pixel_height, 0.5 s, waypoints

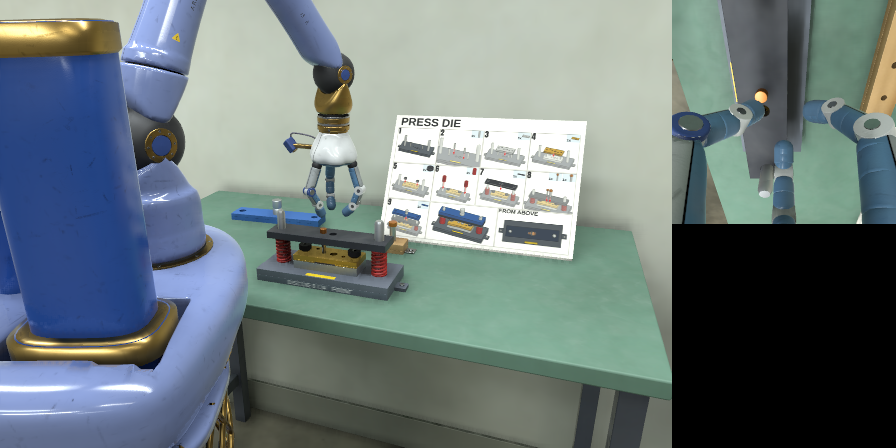R -14 328 1001, -3 100 1, 79 2 61, 38, tips 0 -27 147, 23 13 146, -23 13 146. Base. Camera 469, -1 34 94, 100 3 0

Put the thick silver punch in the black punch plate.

R385200119503500492504t500499500i502501500m498501500 B500500500
